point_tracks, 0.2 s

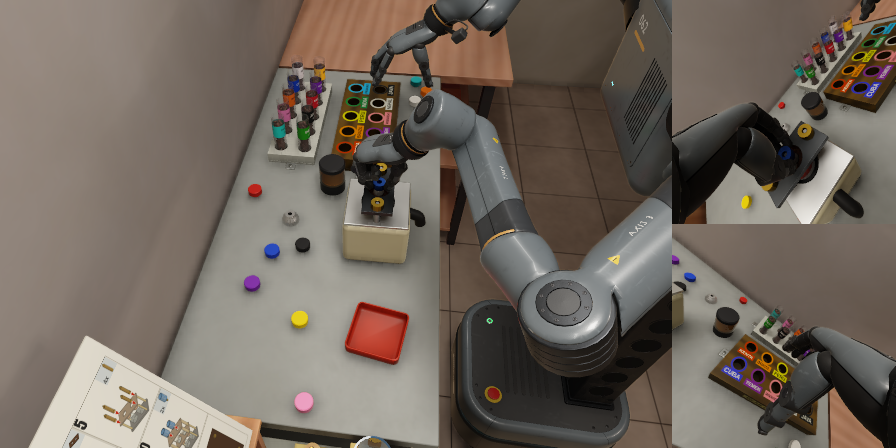R 149 -323 1116, 2 65 76, -99 -11 11, 96, tips 17 -13 122, 29 106 123, 6 107 125, -18 107 121. L 81 -81 938, 3 64 76, 87 35 -34, 16, tips 16 -28 123, 25 -61 124, 6 -61 124, -13 -42 57. Base. Camera 1642, -2 -65 -76
0: (406.3, 28.5, 1.024)
1: (427.4, 81.1, 1.109)
2: (375.5, 77.1, 1.122)
3: (0.017, -0.013, 0.122)
4: (0.029, 0.106, 0.123)
5: (0.006, 0.107, 0.125)
6: (-0.018, 0.107, 0.121)
10: (380.5, 129.9, 0.846)
11: (386.8, 183.1, 0.932)
12: (369.6, 176.9, 0.944)
13: (0.016, -0.028, 0.123)
14: (0.025, -0.061, 0.124)
15: (0.006, -0.061, 0.124)
16: (-0.013, -0.042, 0.057)
base: (0.000, 0.000, 0.000)

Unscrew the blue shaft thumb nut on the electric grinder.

0: (406.1, 28.9, 1.025)
1: (427.2, 81.3, 1.110)
2: (375.4, 77.4, 1.123)
10: (380.0, 129.9, 0.846)
11: (382.9, 180.1, 0.937)
12: (371.7, 180.1, 0.938)
13: (0.018, -0.043, 0.119)
14: (0.024, -0.054, 0.122)
15: (0.006, -0.054, 0.121)
